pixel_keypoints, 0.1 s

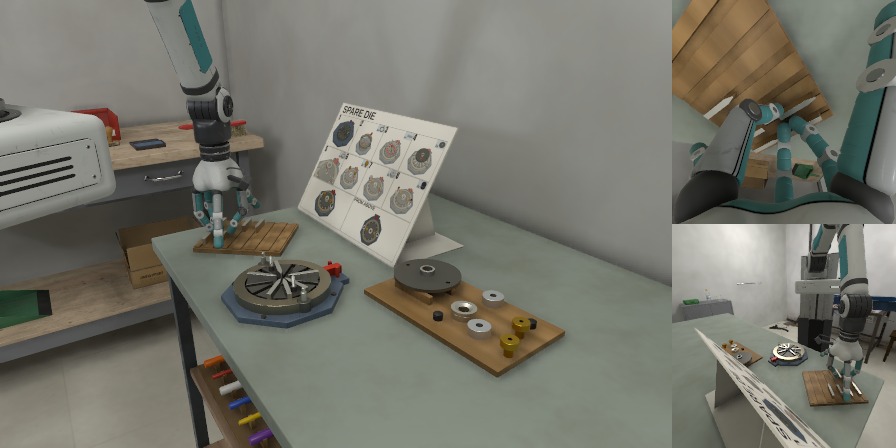R -236 6 1063, 2 93 37, -98 -4 17, 14, tips 0 -15 147, 112 -36 130, 9 12 146, -9 12 147, -111 -36 131. Base. Camera 433, -3 -93 -37

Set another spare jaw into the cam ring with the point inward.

R381426502394508503382507502t500501500i499500500m500500500r500500500l498499498 B500500500
